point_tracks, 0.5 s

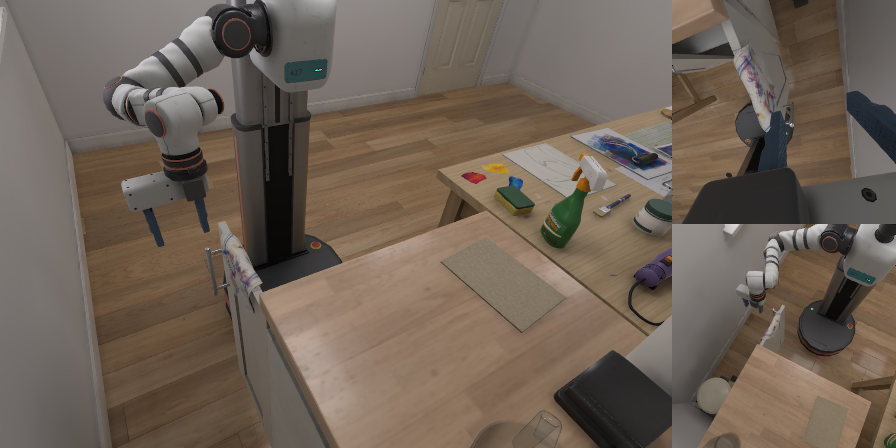R -253 3 719, 1 81 58, -86 30 -40, 70. Camera 1437, 9 -75 -66
0: (184.8, 167.1, 0.649)
1: (223.7, 217.4, 0.737)
2: (175.6, 232.0, 0.701)

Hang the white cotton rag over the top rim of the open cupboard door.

done
